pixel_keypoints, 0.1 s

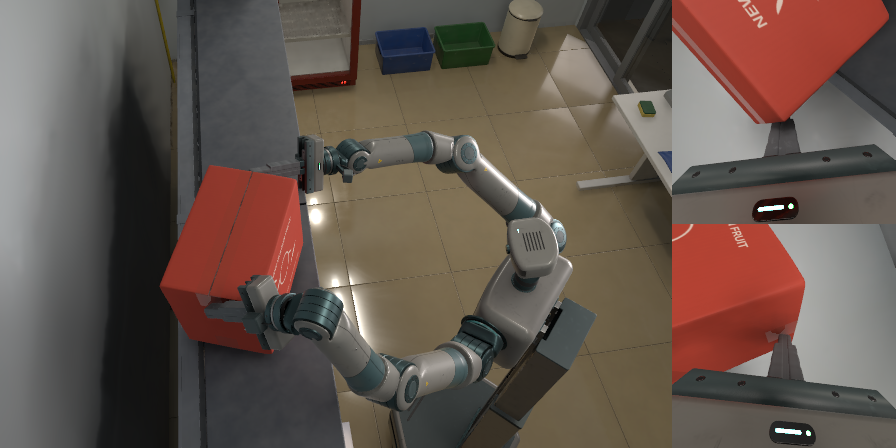R -182 -113 1294, -86 21 -47, 2 -90 -44, 0. L -236 167 1106, -80 7 60, 31 90 31, 0. Camera 2930, 1 -57 -82

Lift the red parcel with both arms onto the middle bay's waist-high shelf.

R476391504430411503430399503 L441586517398590515394577514
